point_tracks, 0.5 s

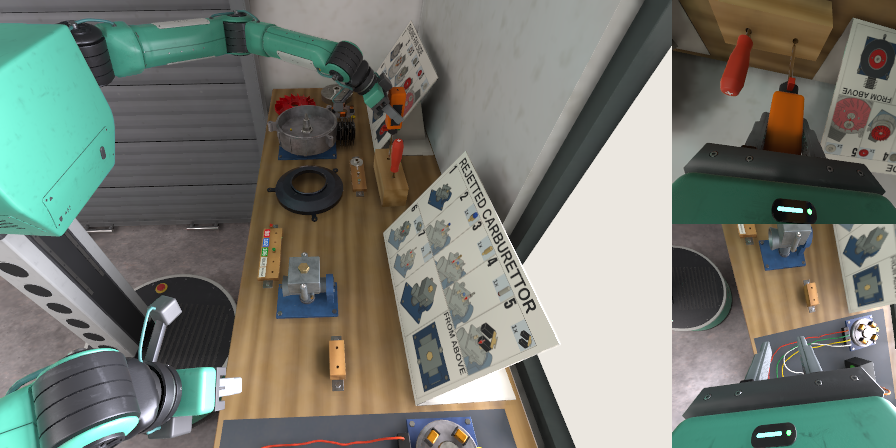R -166 232 504, 26 35 90, 96 -17 -22, 39. L 168 -306 984, 70 43 56, -7 -75 66, 42. Base. Camera 764, 0 -66 -75
0: (157.5, 393.2, 0.396)
1: (199.7, 387.6, 0.511)
2: (236.5, 384.5, 0.498)
10: (367.2, 84.4, 0.916)
11: (393.5, 106.7, 1.004)
12: (397.6, 118.8, 0.964)
base: (0.000, 0.000, 0.000)

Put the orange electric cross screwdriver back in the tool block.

0: (157.4, 393.3, 0.396)
1: (199.6, 387.6, 0.511)
2: (236.4, 384.5, 0.498)
10: (365.8, 96.9, 0.943)
11: (391.9, 118.4, 1.027)
12: (395.1, 128.8, 0.993)
